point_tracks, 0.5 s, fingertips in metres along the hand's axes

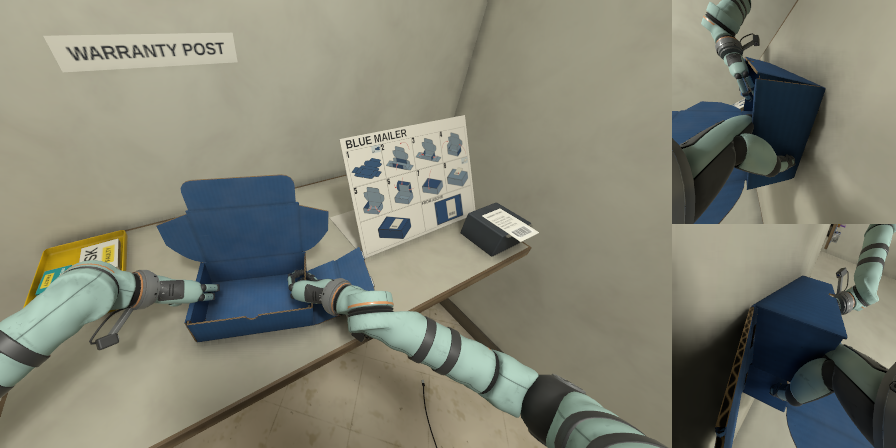R -69 116 604, -17 -24 96, -99 1 -17, 0, tips 12 32 104, 22 41 105, 3 43 104. L -288 152 583, -11 29 95, -99 10 -14, 7, tips 11 -39 103, 17 -58 105, 3 -58 105. Base. Head -10 30. Camera 520, 3 -77 -63
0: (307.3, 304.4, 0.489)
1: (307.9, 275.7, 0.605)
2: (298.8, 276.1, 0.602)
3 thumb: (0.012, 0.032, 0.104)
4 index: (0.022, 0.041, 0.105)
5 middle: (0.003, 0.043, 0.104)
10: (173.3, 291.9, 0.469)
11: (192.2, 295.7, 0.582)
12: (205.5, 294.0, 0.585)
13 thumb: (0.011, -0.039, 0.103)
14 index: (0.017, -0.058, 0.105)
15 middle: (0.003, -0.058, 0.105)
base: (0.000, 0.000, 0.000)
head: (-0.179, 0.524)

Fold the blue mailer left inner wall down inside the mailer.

0: (307.3, 304.8, 0.496)
1: (308.2, 275.9, 0.612)
2: (299.1, 276.3, 0.609)
3 thumb: (0.015, 0.048, 0.098)
4 index: (0.017, 0.031, 0.100)
5 middle: (0.003, 0.041, 0.103)
10: (179.6, 298.0, 0.483)
11: (194.8, 299.5, 0.595)
12: (210.8, 297.6, 0.600)
13 thumb: (0.011, -0.036, 0.103)
14 index: (0.017, -0.062, 0.105)
15 middle: (0.004, -0.061, 0.105)
